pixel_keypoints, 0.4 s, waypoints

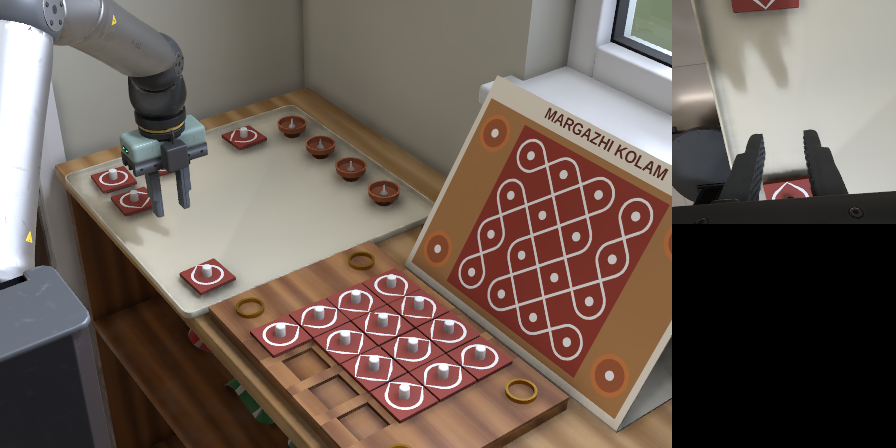R -240 -30 1426, 1 83 56, 83 -31 46, 31. Camera 851, 0 -83 -56

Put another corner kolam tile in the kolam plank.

R286319568280429566311416564
